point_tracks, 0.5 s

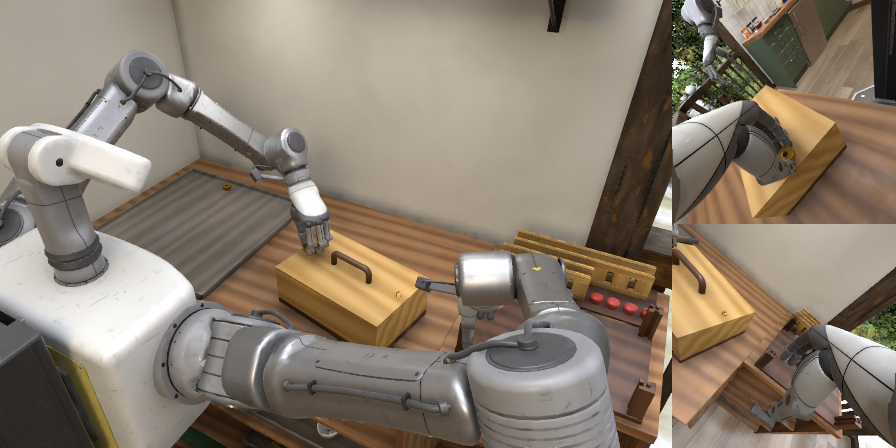R 240 184 940, 2 82 57, 41 -53 74, 70, tips 12 8 134, 25 94 136, 6 94 135, -11 94 131. L -64 50 1229, 2 82 57, -52 -48 71, 19, tips 16 -33 134, 25 -68 135, 6 -68 135, -11 -65 131. Base. Camera 866, -2 -82 -57
0: (478.8, 274.5, 0.871)
1: (463.8, 343.4, 0.906)
2: (474.8, 309.6, 0.973)
3: (0.012, 0.008, 0.134)
4: (0.025, 0.094, 0.136)
5: (0.006, 0.094, 0.135)
6: (-0.011, 0.094, 0.131)
10: (304.6, 201.3, 1.160)
11: (303.5, 240.4, 1.242)
12: (311.6, 248.9, 1.215)
13: (0.016, -0.033, 0.134)
14: (0.025, -0.068, 0.135)
15: (0.006, -0.068, 0.135)
16: (-0.011, -0.065, 0.131)
base: (0.000, 0.000, 0.000)

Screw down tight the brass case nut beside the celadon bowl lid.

0: (479.1, 274.9, 0.871)
1: (464.0, 343.8, 0.906)
2: (475.0, 309.9, 0.973)
3: (0.011, 0.007, 0.134)
5: (0.006, 0.093, 0.135)
10: (305.7, 201.0, 1.158)
11: (306.7, 241.6, 1.236)
12: (309.6, 247.5, 1.217)
13: (0.016, -0.050, 0.128)
14: (0.024, -0.060, 0.132)
15: (0.006, -0.064, 0.133)
16: (-0.011, -0.066, 0.131)
